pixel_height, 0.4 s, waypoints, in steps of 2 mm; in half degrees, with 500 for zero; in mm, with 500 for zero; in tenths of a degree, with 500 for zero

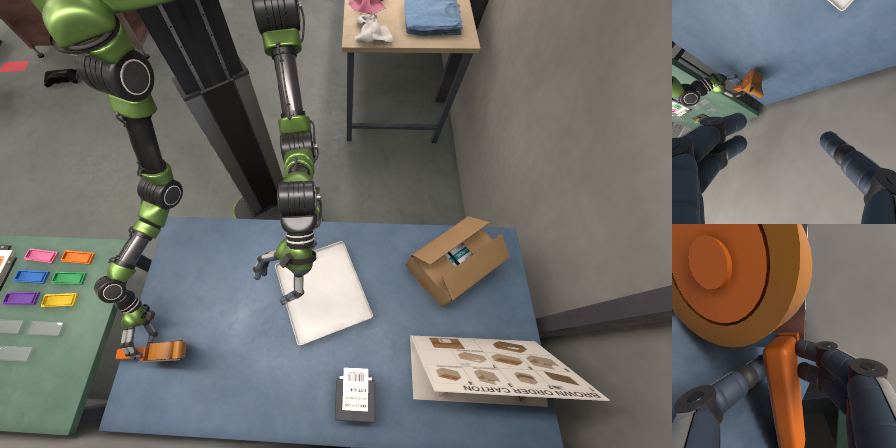R -669 1074 40, 20 34 -92, -31 -87 -39, 19, tips 0 -18 144, 12 17 146, -12 18 146. L -169 721 173, -55 73 -41, 69 12 -72, 67, tips 0 42 146, 12 -42 147, -12 -42 147. Base. Camera 1910, -2 91 42, 100 3 0

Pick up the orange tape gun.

R132350441500500500483t500519491i500484493m500483494 L272285595500500500501t500500500i500500500m500500500 B500500500
